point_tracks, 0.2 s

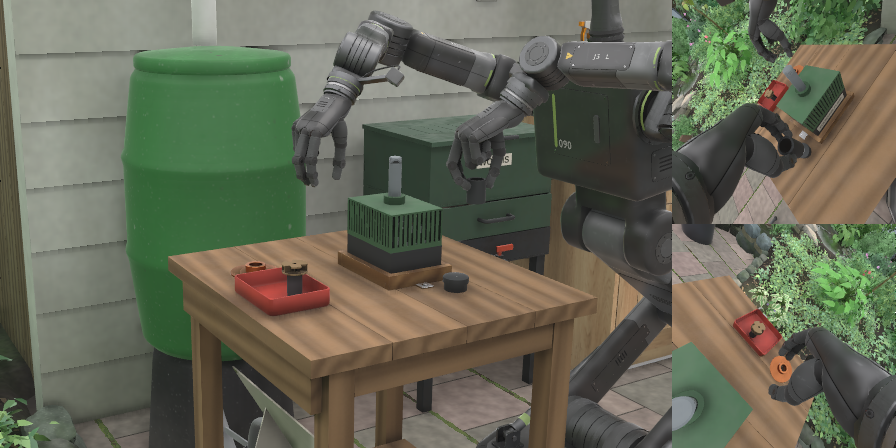R -21 -85 1635, 0 96 27, -68 19 -71, 49, tips 15 15 125, 24 78 125, 7 79 125, -10 40 66, -22 39 59. L 235 -73 1582, 0 96 26, 100 -2 8, 24, tips 15 -26 124, 24 -65 126, 6 -65 126, -10 -43 56, -22 -42 51. Base. Camera 519, 1 -97 -26
0: (322.6, 104.9, 1.603)
1: (336.1, 171.0, 1.659)
2: (308.8, 177.3, 1.610)
3: (0.015, 0.015, 0.125)
4: (0.024, 0.078, 0.125)
5: (0.007, 0.079, 0.125)
6: (-0.010, 0.040, 0.066)
7: (-0.022, 0.039, 0.059)
10: (478.2, 108.0, 1.551)
11: (488.1, 179.3, 1.584)
12: (462.3, 179.7, 1.581)
13: (0.015, -0.026, 0.124)
14: (0.024, -0.065, 0.126)
15: (0.006, -0.065, 0.126)
16: (-0.010, -0.043, 0.056)
17: (-0.022, -0.042, 0.051)
base: (0.000, 0.000, 0.000)

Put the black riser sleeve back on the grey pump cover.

0: (295.3, 125.8, 1.610)
1: (310.3, 191.2, 1.664)
2: (280.3, 197.4, 1.619)
5: (0.007, 0.079, 0.126)
7: (-0.021, 0.039, 0.059)
10: (456.3, 84.6, 1.557)
11: (462.4, 156.1, 1.590)
12: (445.1, 156.4, 1.587)
13: (0.017, -0.046, 0.118)
14: (0.022, -0.054, 0.123)
15: (0.006, -0.055, 0.122)
17: (-0.021, -0.041, 0.051)
